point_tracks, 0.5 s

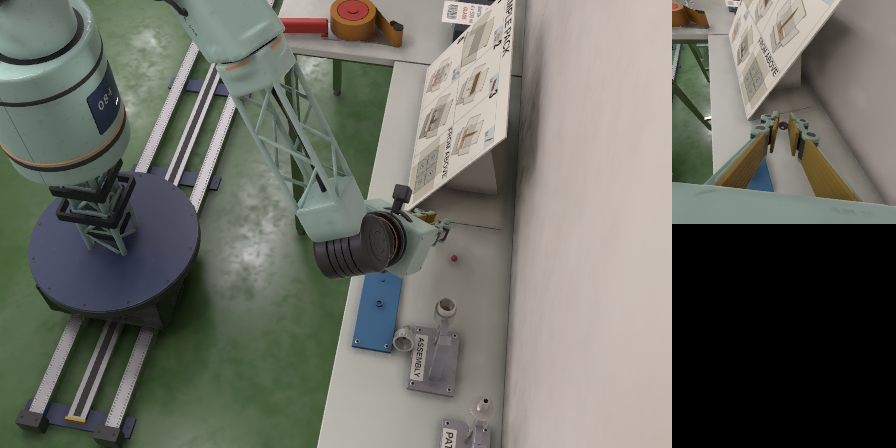R 181 1 1337, 47 -10 88, 81 45 -38, 18. Camera 1172, 0 -57 -82
0: (408.3, 230.3, 1.231)
1: (424.1, 218.8, 1.344)
2: (441.8, 228.2, 1.329)

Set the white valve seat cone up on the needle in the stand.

0: (394.7, 208.3, 1.133)
1: (434.0, 222.1, 1.226)
2: (442.5, 233.2, 1.208)
